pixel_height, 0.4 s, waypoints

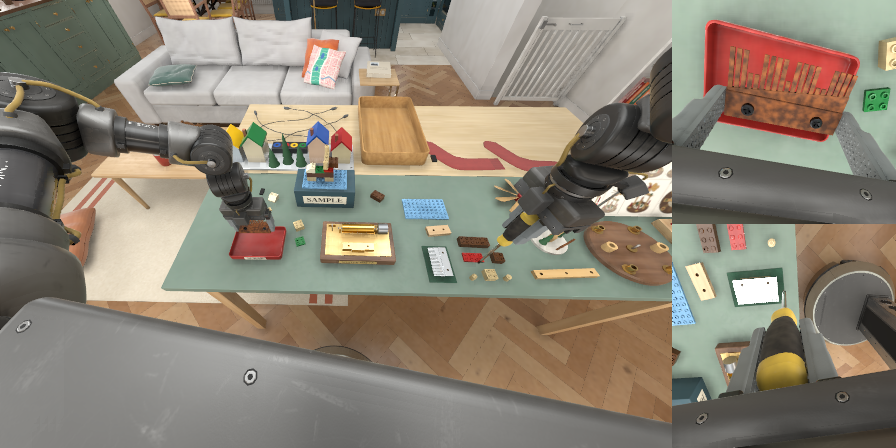R 361 374 250, 0 100 0, 12 0 -99, 29. L -255 576 400, 0 100 4, 100 0 -1, 99. Base. Head 10 54. Camera 670, 0 81 58, 100 0 0

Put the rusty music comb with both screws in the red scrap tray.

R515230297500500500471 L255241042508500500490 B500500499 E499500
